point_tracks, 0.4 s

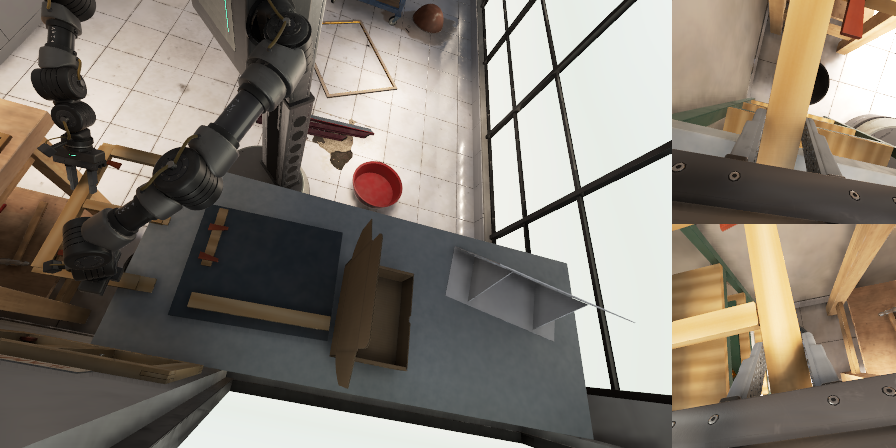R -747 -109 908, -26 85 46, -97 -22 -14, 40. L -626 142 829, -50 29 81, 14 -90 41, 39. Base. Camera 1803, 21 -38 -90
0: (77.7, 147.2, 0.853)
1: (93.7, 188.6, 0.912)
2: (71.9, 183.9, 0.904)
10: (98.5, 268.0, 0.732)
11: (108.8, 265.2, 0.842)
12: (98.9, 286.4, 0.817)
base: (0.000, 0.000, 0.000)

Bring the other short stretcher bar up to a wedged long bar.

0: (77.8, 146.9, 0.853)
1: (86.6, 186.8, 0.909)
2: (79.3, 185.3, 0.906)
10: (96.4, 267.6, 0.731)
11: (106.1, 266.6, 0.838)
12: (97.8, 284.3, 0.818)
